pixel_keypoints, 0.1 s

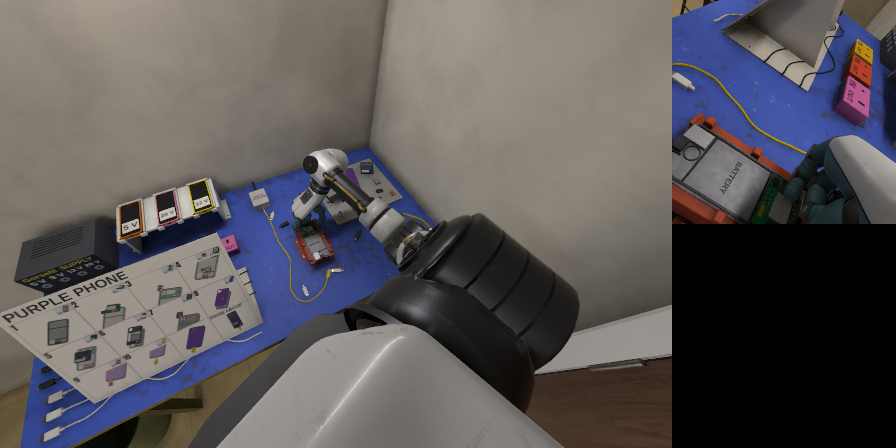R -77 10 810, 10 62 78, -89 41 -21, 14, tips 17 26 107, 18 67 108, 6 43 73, -10 41 62, -22 39 58. Base. Head -47 55. Camera 717, 0 -57 -82

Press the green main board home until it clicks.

R471463505485498505472506502t500500500i500500500m500500500r500500501l500500501 B500500500
